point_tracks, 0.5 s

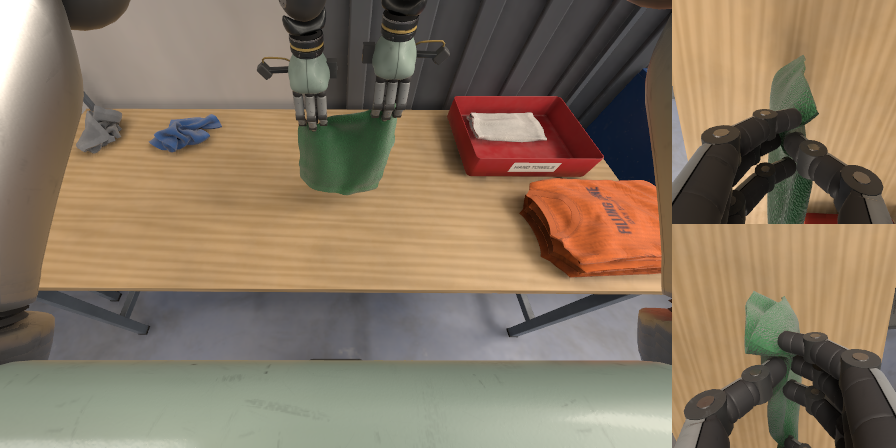R 105 -247 591, 0 53 85, 0 85 -53, 2, tips 0 -7 143, 23 5 144, 0 13 147, -23 5 145. L -50 -231 613, 1 54 84, 1 -84 54, 1, tips 0 9 145, 23 4 143, 0 -9 148, -23 5 144. Base. Head 0 57. Camera 1493, 0 -54 -84
0: (393.8, 49.4, 0.490)
1: (383.3, 105.7, 0.597)
2: (384.2, 112.0, 0.585)
3: (0.000, -0.007, 0.143)
4: (0.023, 0.005, 0.144)
5: (0.000, 0.013, 0.147)
6: (-0.023, 0.005, 0.145)
10: (307.8, 65.2, 0.513)
11: (313.0, 117.1, 0.619)
12: (312.4, 123.1, 0.608)
13: (0.000, 0.009, 0.145)
14: (0.023, 0.004, 0.143)
15: (0.000, -0.009, 0.148)
16: (-0.023, 0.005, 0.144)
base: (0.000, 0.000, 0.000)
head: (0.000, 1.000)

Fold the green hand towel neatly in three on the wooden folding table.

0: (392.2, 56.2, 0.506)
1: (382.3, 110.1, 0.613)
2: (383.1, 115.8, 0.602)
3: (0.000, 0.001, 0.139)
4: (0.023, 0.004, 0.144)
5: (0.000, 0.003, 0.144)
6: (-0.023, 0.003, 0.144)
10: (309.0, 70.9, 0.528)
11: (313.6, 120.7, 0.634)
12: (313.1, 126.3, 0.624)
13: (0.000, -0.005, 0.138)
14: (0.023, 0.003, 0.143)
15: (0.000, 0.004, 0.143)
16: (-0.023, 0.007, 0.143)
